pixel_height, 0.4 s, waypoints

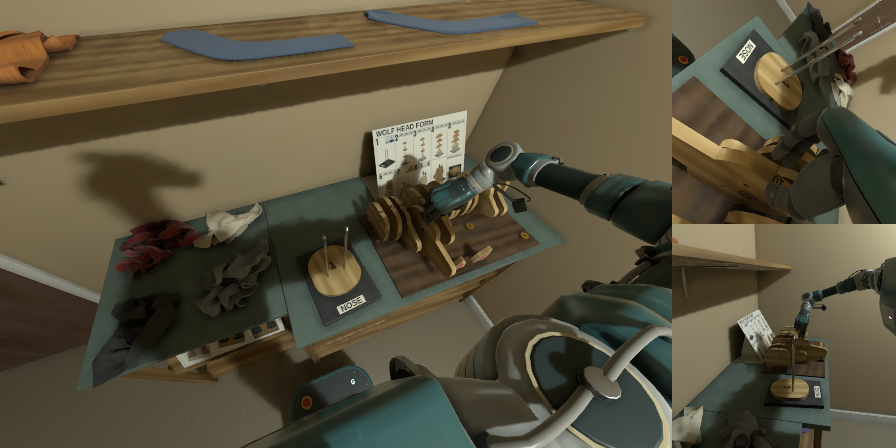R 292 529 416, -7 98 20, -94 1 -35, 23, tips 15 28 125, 24 66 126, 6 65 126, -10 40 66, -21 39 60. Base. Head -20 53. Camera 718, 0 80 60, 100 0 0

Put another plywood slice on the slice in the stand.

R420185196536496468504t500498500i500502500m500503500r500500500l500500500 E500500
